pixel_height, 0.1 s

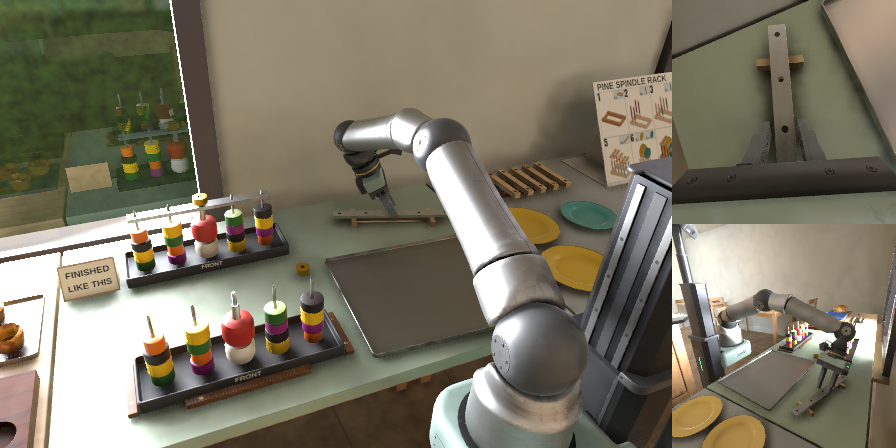R 147 678 1154, 50 87 2, 3 0 -100, 33. Base. Camera 718, 0 53 85, 100 -1 0

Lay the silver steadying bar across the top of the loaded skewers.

R390210027500500500500
